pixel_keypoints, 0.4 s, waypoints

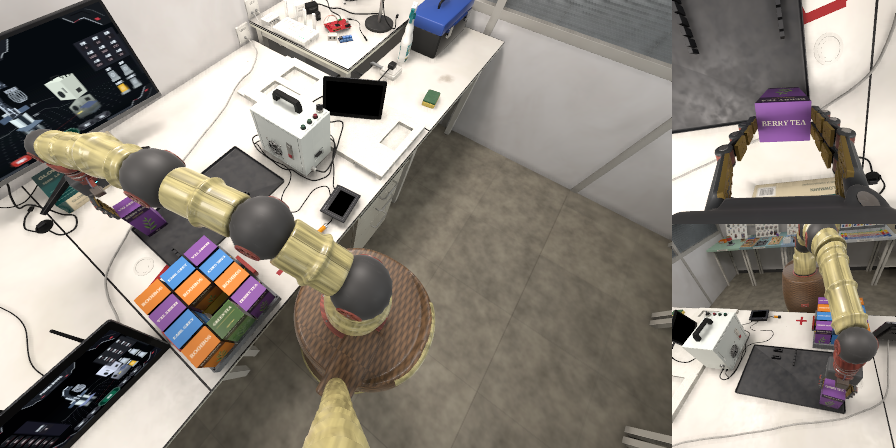R -709 -67 910, -1 44 90, -70 64 -33, 80. Base. Camera 955, 1 -45 -89

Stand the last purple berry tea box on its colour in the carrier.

R231404341282432362252459360 B500500500
